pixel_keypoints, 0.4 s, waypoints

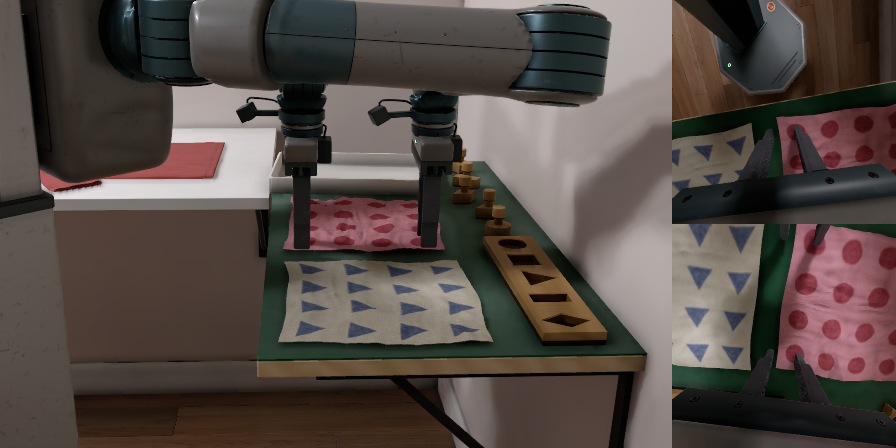R 144 16 1277, -1 93 36, -2 -36 93, 38. L -53 18 1272, -1 94 35, -2 -35 93, 38. Base. Camera 466, 1 -94 -33

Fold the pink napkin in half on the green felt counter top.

R592419504592537504587517503 L465421505466519504465539504 B500500500
